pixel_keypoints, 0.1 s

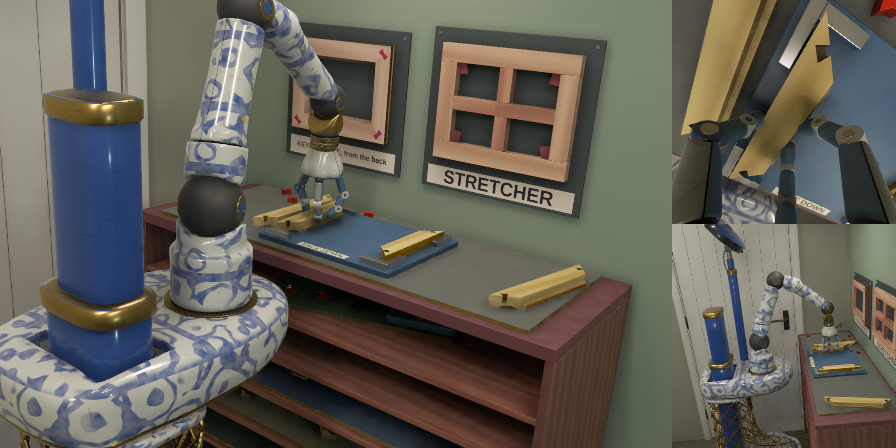R -37 -24 1642, -8 92 39, 79 30 -54, 36, tips 0 -33 147, 17 15 143, -16 15 143. Base. Camera 519, 6 -95 -30

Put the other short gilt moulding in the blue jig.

R487406503474479499489487503t500521493i490485493m511487493 B500500500
